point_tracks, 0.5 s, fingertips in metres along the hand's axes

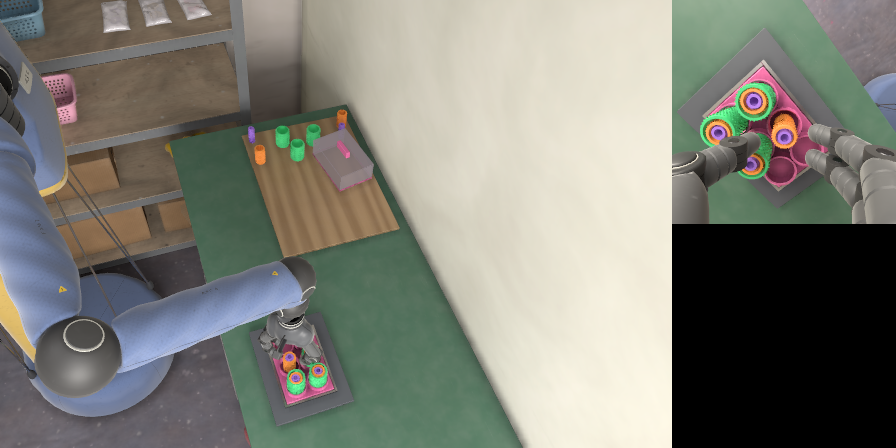R -111 312 1502, -6 59 81, -91 -37 19, 51, tips 0 -38 176, 15 36 178, -15 36 178. Camera 2363, 5 -59 -81
0: (289.6, 329.5, 1.405)
1: (302.5, 357.6, 1.495)
2: (276.3, 345.7, 1.509)
3 thumb: (0.000, -0.038, 0.176)
4 index: (0.015, 0.036, 0.178)
5 middle: (-0.015, 0.036, 0.178)

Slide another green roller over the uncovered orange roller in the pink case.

0: (287.7, 285.6, 1.442)
1: (301.4, 315.6, 1.532)
2: (274.8, 304.3, 1.546)
3 thumb: (0.000, -0.039, 0.176)
4 index: (0.015, 0.038, 0.178)
5 middle: (-0.015, 0.037, 0.178)
